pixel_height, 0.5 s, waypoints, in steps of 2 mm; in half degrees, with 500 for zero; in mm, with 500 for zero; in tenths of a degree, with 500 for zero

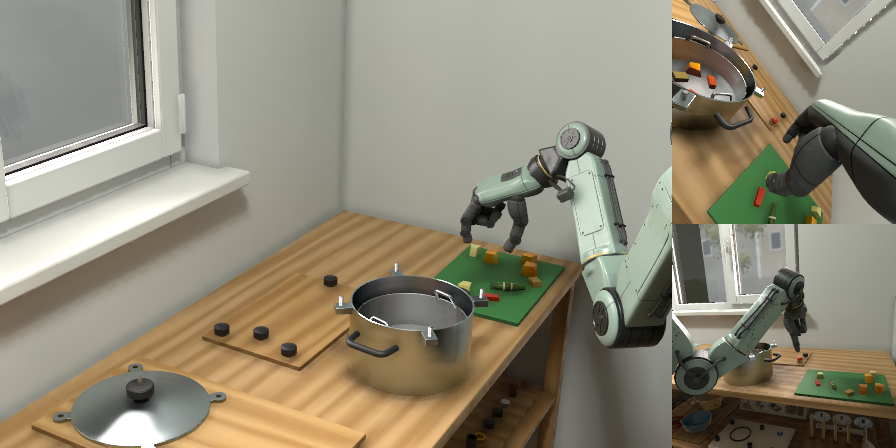R 314 709 1700, -8 98 18, -97 -12 21, 39, tips 19 16 148, 20 96 150, 7 53 90, -13 48 80. Base. Camera 1662, 1 37 93, 100 -2 0

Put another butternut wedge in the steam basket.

R529222463485507494501t500500500i500500500m500500500r500500500 B500500500
